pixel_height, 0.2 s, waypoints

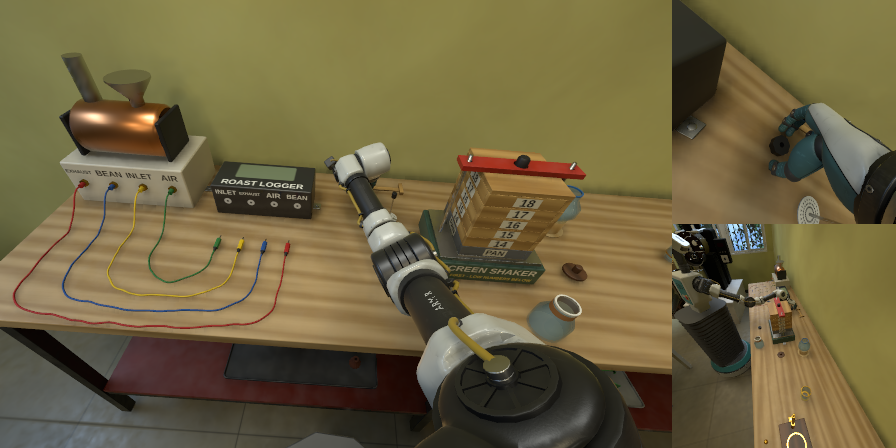R 99 582 728, 0 100 0, 3 0 100, 48, tips 15 15 124, 23 78 125, 6 79 125, -10 40 66, -22 39 60. Base. Head -42 40. Camera 602, 4 69 72, 100 -6 0

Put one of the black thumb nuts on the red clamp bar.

R356196020500500500498t500503500i500497500m500497500r500500500l500500500 B500500500
